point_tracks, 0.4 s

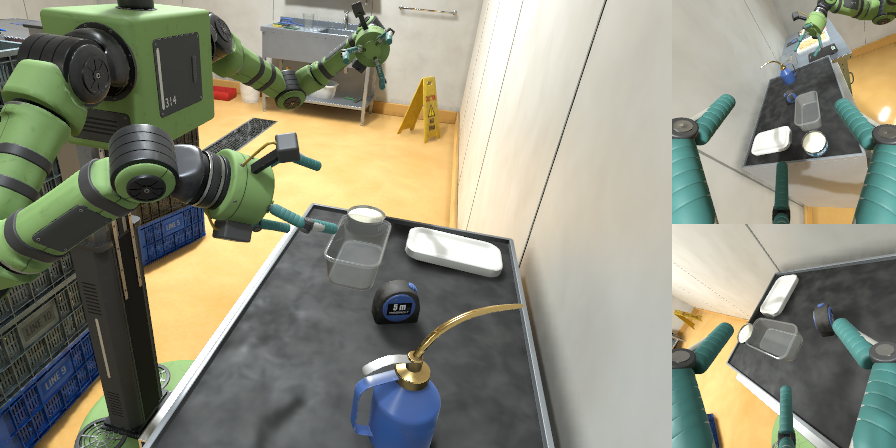R -31 -22 624, 73 18 66, 51 50 -70, 102. L 80 -350 1004, -6 63 -78, -100 -10 -1, 102. Camera 1448, 8 -87 -48
0: (235.1, 187.0, 0.545)
1: (292.6, 187.3, 0.667)
2: (335.3, 229.7, 0.581)
10: (371.2, 45.3, 1.097)
11: (343.8, 60.3, 1.004)
12: (399.1, 66.0, 1.005)

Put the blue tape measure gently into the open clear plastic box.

0: (292.7, 183.2, 0.584)
1: (336.9, 206.0, 0.703)
2: (368.4, 251.5, 0.608)
10: (371.5, 45.4, 1.097)
11: (344.0, 60.4, 1.004)
12: (399.3, 66.1, 1.005)
